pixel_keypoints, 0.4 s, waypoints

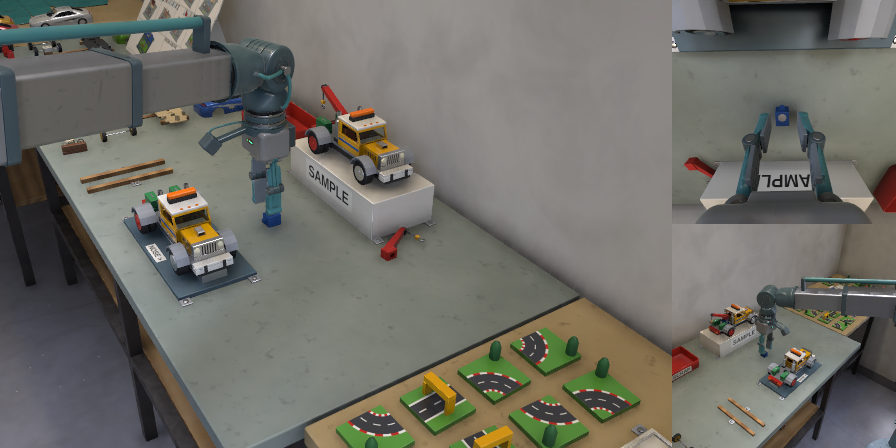R -114 -40 1149, -3 86 52, -55 -45 71, 34. Base. Camera 620, 1 -85 -53

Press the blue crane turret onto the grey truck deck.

R432369502443477503428457503 B500500500
